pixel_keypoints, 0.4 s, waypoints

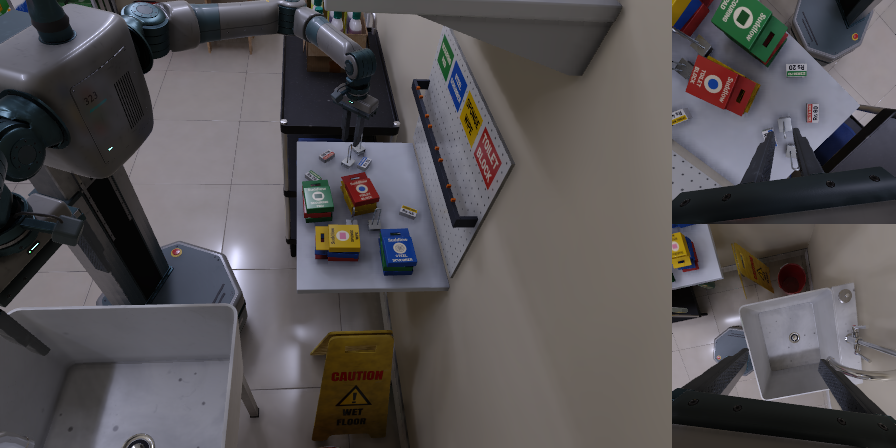R -385 115 604, -7 62 78, -28 74 -61, 128. L 47 -270 1319, -7 62 78, -81 -50 32, 32. Base. Camera 974, 7 -62 -78

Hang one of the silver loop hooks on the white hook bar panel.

R195548500268556500200686500 L516354549506392545518402545 B500500500
